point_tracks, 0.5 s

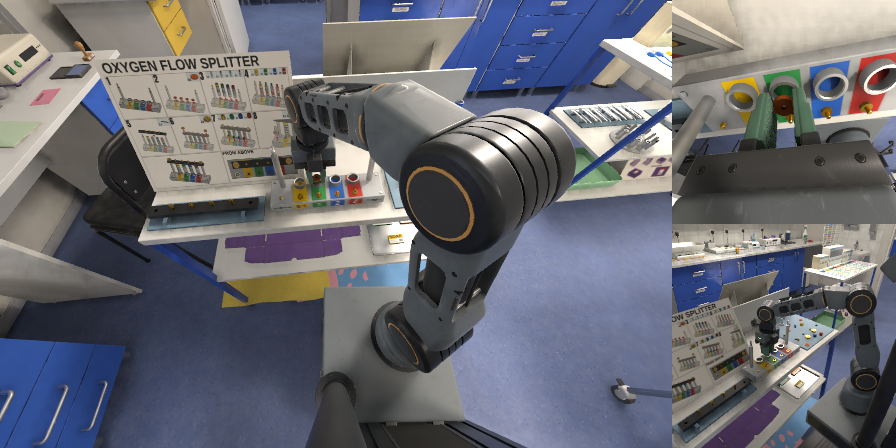R -51 -126 577, 0 52 85, 99 -10 6, 20. Base. Camera 495, 0 -52 -86
0: (311.0, 134.0, 0.475)
1: (307.6, 174.7, 0.576)
2: (323.2, 173.3, 0.578)
base: (0.000, 0.000, 0.000)

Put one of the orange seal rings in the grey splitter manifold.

0: (311.8, 136.7, 0.485)
1: (308.7, 176.1, 0.586)
2: (323.1, 174.9, 0.589)
